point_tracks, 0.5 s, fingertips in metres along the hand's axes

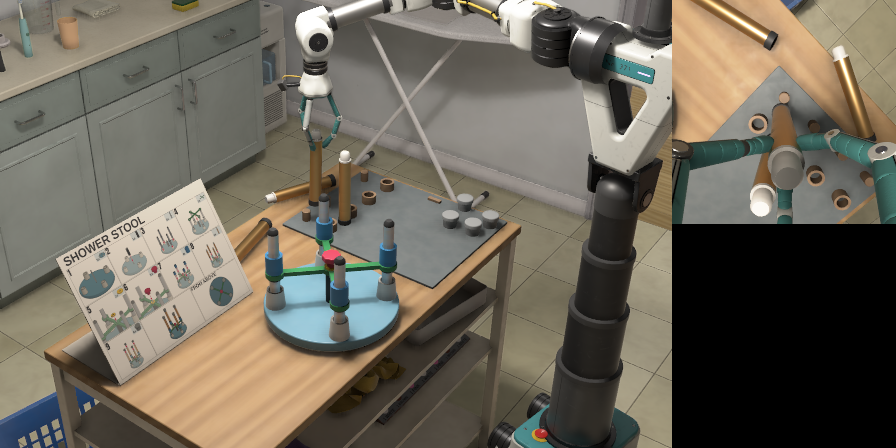R -51 -203 2461, 0 84 53, 39 -49 78, 23, tips 0 -17 197, 16 10 198, -16 10 198. Base. Camera 1383, 0 -84 -54
0: (314.6, 100.8, 2.397)
1: (311.6, 147.3, 2.444)
2: (318.4, 140.0, 2.478)
3 thumb: (0.000, -0.017, 0.197)
4 index: (0.016, 0.010, 0.198)
5 middle: (-0.016, 0.010, 0.198)
base: (0.000, 0.000, 0.000)

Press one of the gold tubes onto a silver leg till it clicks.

0: (303.5, 92.6, 2.265)
1: (298.3, 144.4, 2.302)
2: (310.4, 131.8, 2.358)
3 thumb: (0.000, 0.020, 0.181)
4 index: (-0.033, -0.020, 0.168)
5 middle: (0.033, -0.019, 0.168)
